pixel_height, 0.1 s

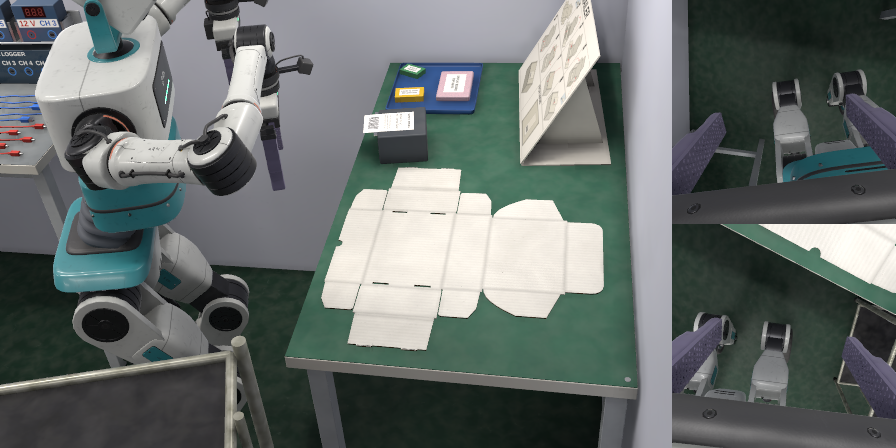R -226 927 1395, 0 100 0, 8 0 -100, 128. L -314 884 1643, 0 100 0, 8 0 -100, 128. Base. Camera 1118, -7 61 79, 99 12 0

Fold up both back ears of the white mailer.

R276162191 L239085235 B502500497
